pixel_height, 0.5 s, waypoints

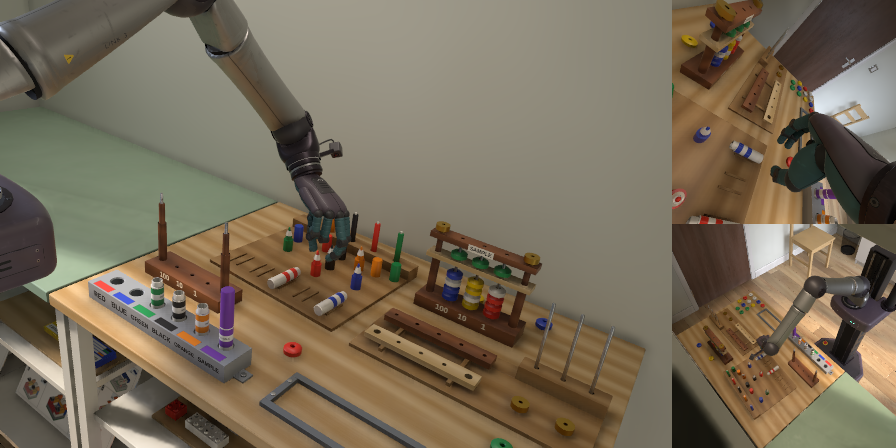R 30 485 929, -5 99 -16, 71 -8 -70, 35, tips 15 22 124, 24 72 125, 6 72 125, -10 40 66, -22 39 59. Base. Camera 616, 5 42 91, 99 -11 0

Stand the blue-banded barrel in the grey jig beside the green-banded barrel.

R338285049484489526501t500500500i500500500m500500500r500500500l500500500 B500500500
